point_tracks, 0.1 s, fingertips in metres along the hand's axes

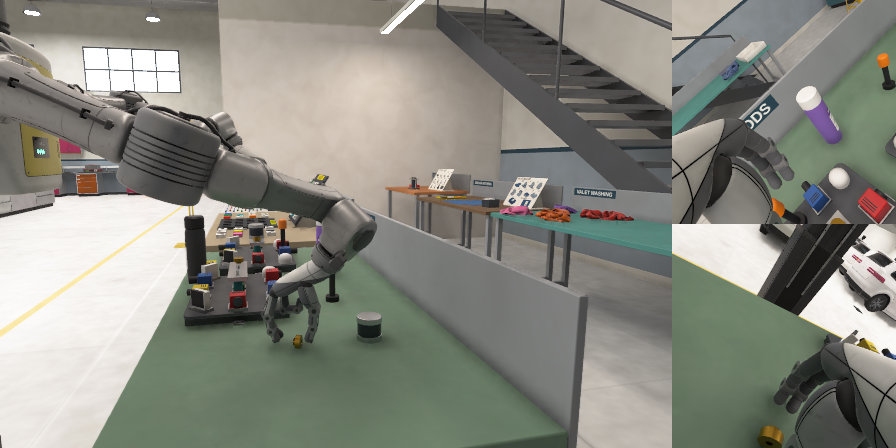R -81 208 807, 1 99 15, -98 -3 22, 44, tips 14 21 134, 26 81 135, 7 81 135, -11 44 71. L -269 -112 1388, 0 99 15, -100 0 5, 45, tips 14 -20 134, 26 -81 136, 7 -82 136, -11 -43 71. Base. Camera 349, -1 -99 -15
0: (290.6, 271.5, 0.789)
1: (308.3, 334.6, 0.800)
2: (275.9, 331.8, 0.814)
3 thumb: (0.014, 0.021, 0.134)
4 index: (0.026, 0.081, 0.135)
5 middle: (0.007, 0.081, 0.135)
6 ring: (-0.011, 0.044, 0.071)
10: (251.0, 151.2, 1.370)
11: (242.4, 188.6, 1.389)
12: (262.1, 188.6, 1.386)
13 thumb: (0.014, -0.020, 0.134)
14 index: (0.026, -0.081, 0.136)
15 middle: (0.007, -0.082, 0.136)
16 ring: (-0.011, -0.043, 0.071)
base: (0.000, 0.000, 0.000)

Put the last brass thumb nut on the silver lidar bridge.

0: (289.0, 271.0, 0.787)
1: (306.8, 334.2, 0.799)
2: (274.4, 331.4, 0.812)
3 thumb: (0.013, 0.020, 0.134)
4 index: (0.026, 0.080, 0.135)
6 ring: (-0.011, 0.044, 0.070)
10: (251.0, 151.3, 1.370)
11: (242.4, 188.7, 1.389)
12: (262.1, 188.6, 1.387)
13 thumb: (0.013, -0.020, 0.135)
14 index: (0.026, -0.082, 0.136)
15 middle: (0.008, -0.082, 0.135)
16 ring: (-0.011, -0.044, 0.070)
